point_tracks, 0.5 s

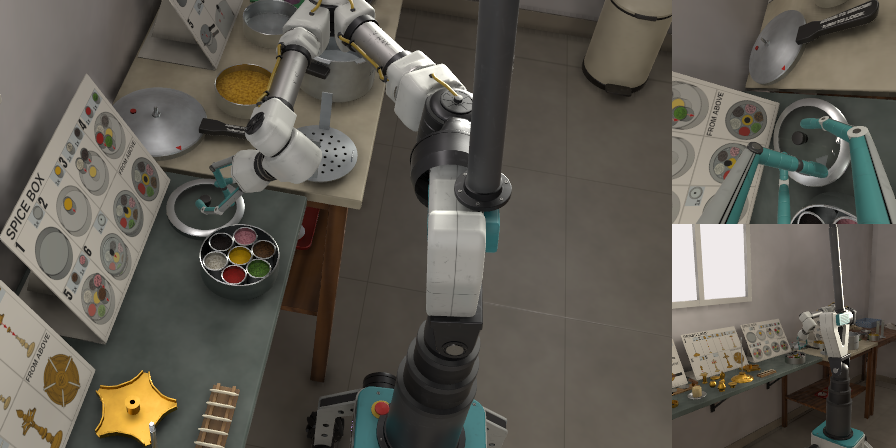R -265 -76 1899, -66 15 73, 55 77 34, 70, tips 0 53 155, 31 17 199, -31 18 200. Camera 1479, 8 -65 -76
0: (238.3, 173.7, 1.811)
1: (190.0, 167.4, 1.884)
2: (216.6, 202.4, 1.914)
3: (0.000, 0.053, 0.155)
4: (0.031, 0.017, 0.199)
5: (-0.031, 0.018, 0.200)

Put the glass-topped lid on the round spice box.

0: (237.6, 184.5, 1.834)
1: (189.8, 177.9, 1.907)
2: (216.1, 212.2, 1.937)
3: (0.000, 0.054, 0.154)
5: (-0.031, 0.017, 0.199)
